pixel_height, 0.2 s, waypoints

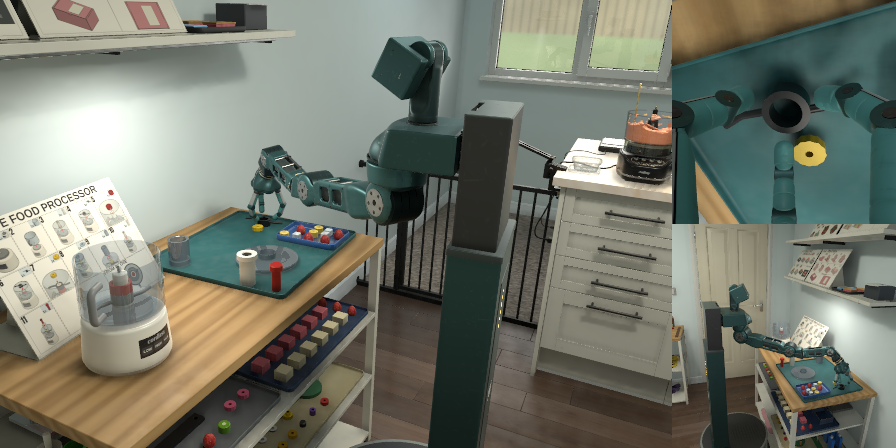R -221 656 1834, -7 99 13, 35 15 -93, 55, tips 0 -36 153, 31 18 152, -31 18 152. Base. Camera 699, 1 35 94, 100 -2 0

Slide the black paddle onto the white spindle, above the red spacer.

R263218026500500500501t500500500i500500500m500500500 B500500500
